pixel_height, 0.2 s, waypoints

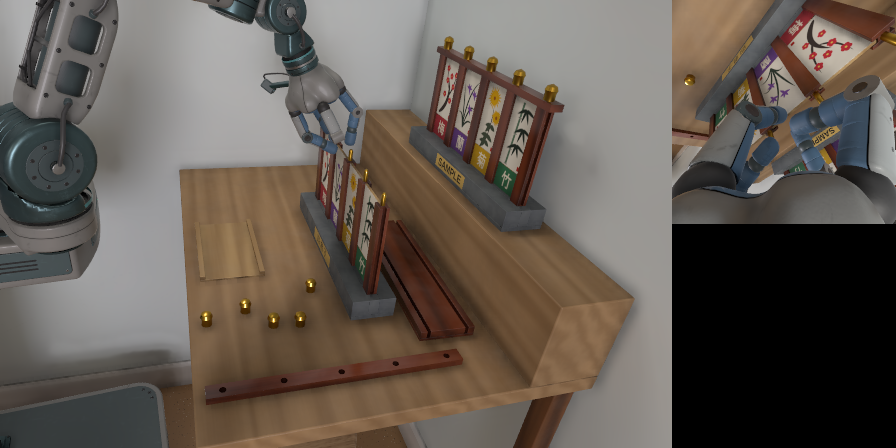R 32 366 931, 43 89 13, 86 -45 24, 15, tips 0 -8 157, 21 0 125, 0 26 158, -21 0 125. Base. Camera 595, 5 50 86, 100 -9 0

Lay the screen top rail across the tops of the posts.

R330132251500500500501t500500500i500500500m500500500r500500500 B500500500
